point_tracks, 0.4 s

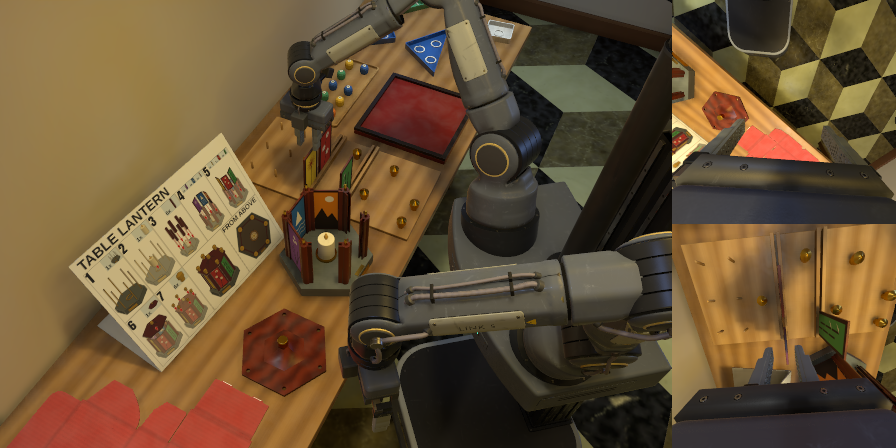R -64 -191 1428, 0 61 79, 90 34 -27, 30. L 50 239 908, 0 61 79, 20 77 -60, 110. Base. Camera 1987, 0 -61 -79
0: (305.3, 101.3, 1.334)
1: (297.9, 137.8, 1.435)
2: (317.1, 144.4, 1.422)
10: (372.6, 347.9, 0.813)
11: (379.4, 427.5, 0.869)
12: (359.2, 345.4, 0.947)
base: (0.000, 0.000, 0.000)

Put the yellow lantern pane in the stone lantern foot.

0: (305.5, 104.6, 1.342)
1: (298.1, 140.6, 1.443)
2: (317.2, 147.2, 1.430)
10: (372.5, 347.8, 0.814)
11: (379.2, 427.4, 0.869)
12: (359.0, 345.3, 0.947)
base: (0.000, 0.000, 0.001)
